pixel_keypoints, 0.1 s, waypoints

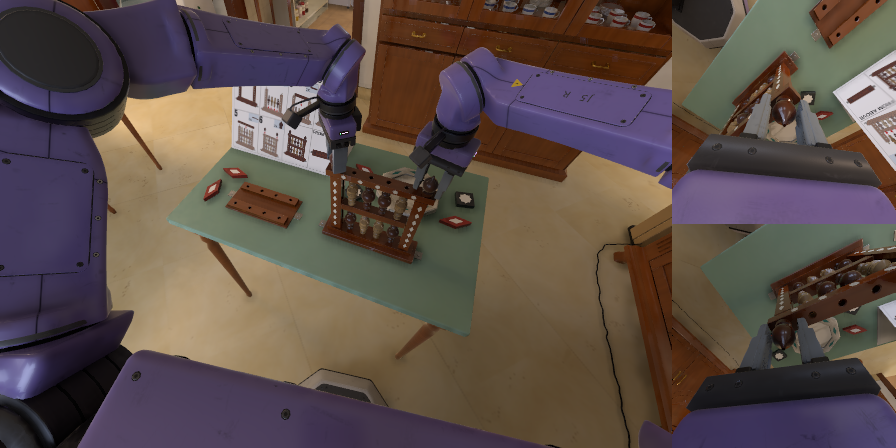R 191 -78 562, 0 56 83, -81 -48 33, 37. L 1 -140 606, 0 56 83, -28 -79 54, 37. Base. Camera 695, 0 -56 -83

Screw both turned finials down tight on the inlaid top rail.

R612370500606445510578438491 L499331499492393495507414504 B500500500
